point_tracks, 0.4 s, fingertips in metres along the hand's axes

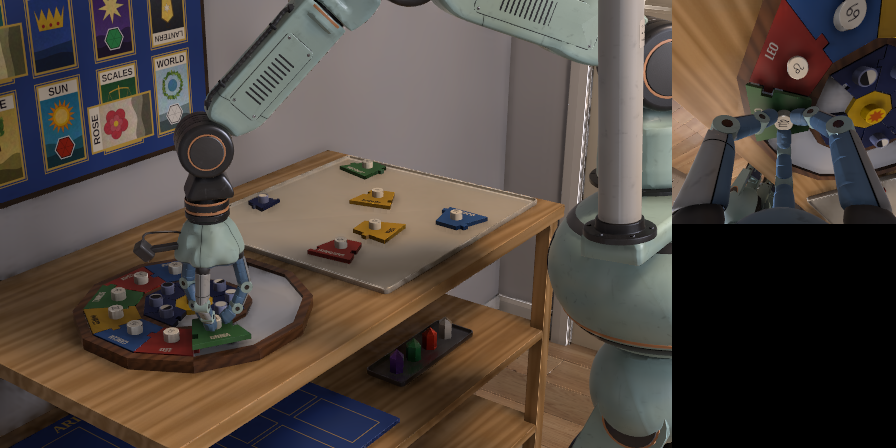R -171 129 1438, 1 93 37, 15 -37 92, 16, tips 0 -17 146, 14 8 145, -13 8 145. Base. Camera 707, -1 -93 -37
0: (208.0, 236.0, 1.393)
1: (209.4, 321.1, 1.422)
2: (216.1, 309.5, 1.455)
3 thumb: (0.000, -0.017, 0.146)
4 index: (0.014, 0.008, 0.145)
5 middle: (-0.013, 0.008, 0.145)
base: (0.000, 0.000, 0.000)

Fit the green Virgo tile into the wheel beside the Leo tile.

0: (208.0, 242.7, 1.399)
1: (211.9, 325.2, 1.433)
2: (216.0, 318.4, 1.452)
3 thumb: (0.000, -0.005, 0.140)
4 index: (0.001, 0.001, 0.138)
5 middle: (0.002, -0.001, 0.137)
